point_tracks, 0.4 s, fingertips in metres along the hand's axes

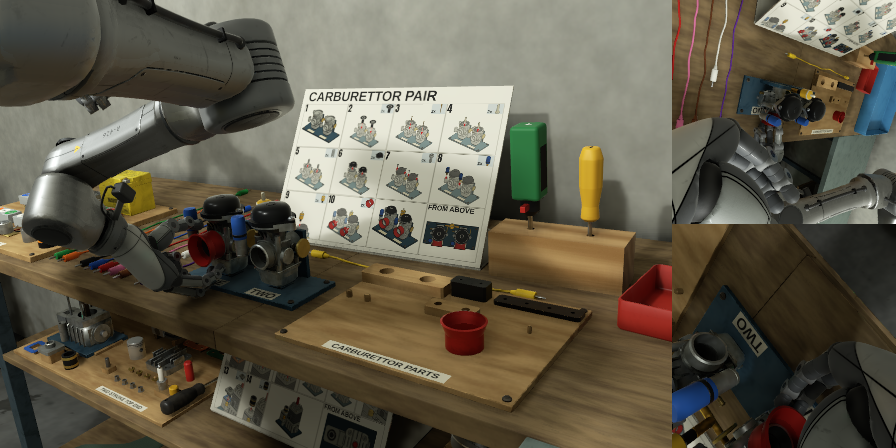R -204 37 1004, 55 -22 80, 32 95 4, 58, tips 13 14 134, 26 88 135, 7 88 135, -11 44 70. L -409 -249 1067, 26 9 -96, -54 -81 -22, 22, tips 15 -31 134, 25 -69 136, 6 -70 135, -11 -70 131. Base. Camera 1204, -8 -95 -30
0: (143.0, 268.5, 0.907)
1: (195.7, 223.2, 1.002)
2: (212.3, 270.6, 1.005)
3 thumb: (0.013, 0.014, 0.134)
4 index: (0.026, 0.088, 0.135)
5 middle: (0.007, 0.088, 0.135)
6 ring: (-0.011, 0.044, 0.070)
10: (95.1, 81.6, 1.182)
11: (80.1, 61.8, 1.062)
12: (96.0, 83.5, 1.071)
13 thumb: (0.015, -0.031, 0.134)
14 index: (0.025, -0.069, 0.136)
15 middle: (0.006, -0.070, 0.135)
16 ring: (-0.011, -0.070, 0.131)
base: (0.000, 0.000, 0.000)

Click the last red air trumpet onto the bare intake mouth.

0: (123.0, 275.0, 0.873)
1: (178.5, 227.4, 0.970)
2: (196.9, 280.0, 0.971)
3 thumb: (0.012, 0.012, 0.134)
4 index: (0.026, 0.090, 0.135)
5 middle: (0.007, 0.090, 0.135)
6 ring: (-0.011, 0.044, 0.072)
10: (95.0, 81.6, 1.182)
11: (80.0, 61.7, 1.062)
12: (96.0, 83.5, 1.071)
13 thumb: (0.015, -0.032, 0.135)
